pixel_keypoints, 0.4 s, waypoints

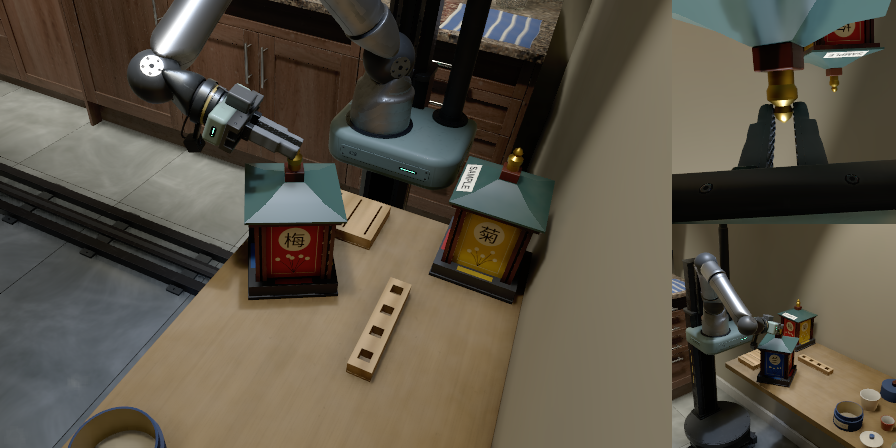R -67 -118 781, 89 44 11, 21 -62 76, 14. Camera 686, 8 -75 -65

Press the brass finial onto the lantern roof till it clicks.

R383329501451396493459372508
